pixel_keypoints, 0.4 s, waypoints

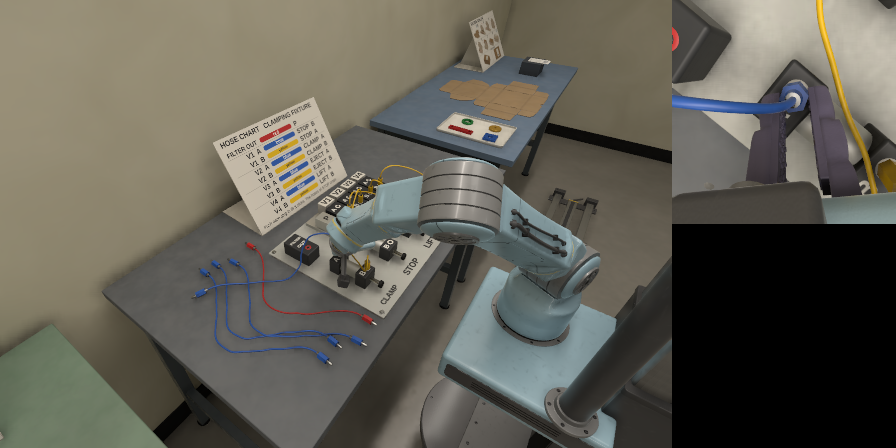R 8 72 957, -12 31 94, 97 -17 17, 14. Base. Camera 747, -1 -76 -64

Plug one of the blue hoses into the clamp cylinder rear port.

R507525510499545509505544507 B500500500
